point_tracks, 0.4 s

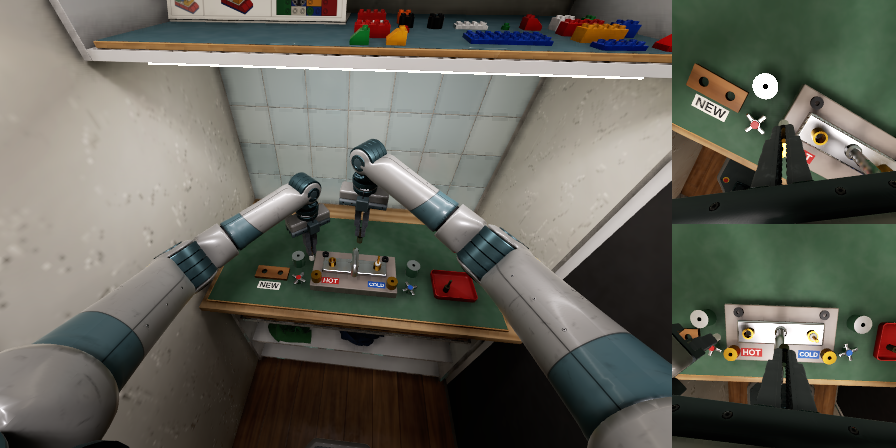R 76 23 800, 0 71 71, 98 16 -15, 6. L -85 89 876, 0 71 70, 85 -37 38, 6. Base. Camera 820, 0 -71 -70
0: (362.6, 200.8, 0.715)
1: (355.3, 229.8, 0.802)
2: (363.7, 231.2, 0.798)
10: (307.5, 224.1, 0.792)
11: (313.5, 247.6, 0.881)
12: (306.6, 250.8, 0.871)
base: (0.000, 0.000, 0.000)

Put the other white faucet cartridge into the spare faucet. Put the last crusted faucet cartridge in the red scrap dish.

0: (401.0, 214.5, 0.735)
1: (391.1, 241.4, 0.822)
2: (397.5, 243.0, 0.817)
10: (331.0, 223.4, 0.791)
11: (334.5, 248.1, 0.876)
12: (328.6, 249.1, 0.873)
